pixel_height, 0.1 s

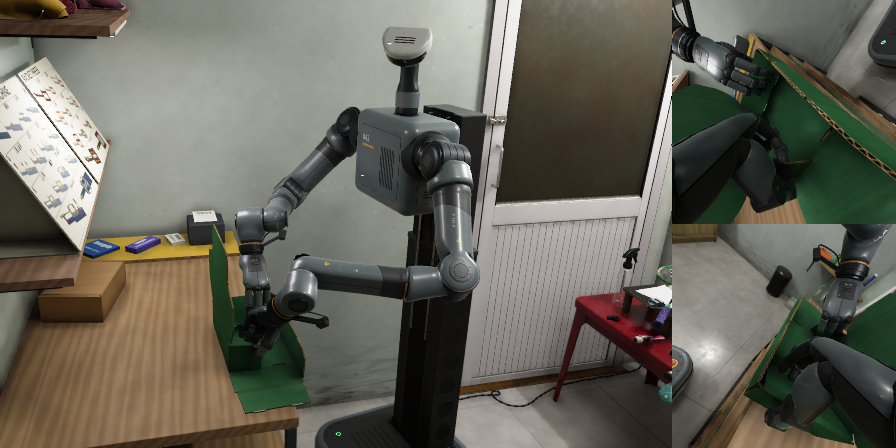R -171 753 1451, -6 99 15, 26 17 -95, 52, tips 17 11 124, 27 80 125, 6 79 124, -16 81 121. L -165 767 1233, -43 86 -27, 39 -9 -92, 0, tips 18 -29 109, 24 -44 105, 6 -45 63, -14 -43 56. Base. Camera 807, 1 34 94, 100 -4 0

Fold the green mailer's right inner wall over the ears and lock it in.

R257308040495496497495t500504500i500495500m500502501r500495500 L250355038500500500500t502496497i499508493m500500500r500500500 B500500500
